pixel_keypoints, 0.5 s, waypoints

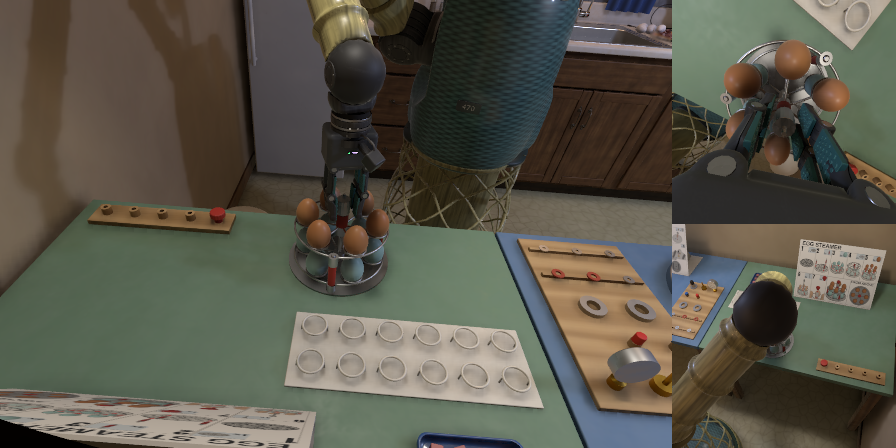R 14 -37 696, -6 78 62, -97 9 -21, 33. Base. Camera 541, 6 -78 -62

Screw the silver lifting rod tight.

R512378500516467498497470503 B500500500
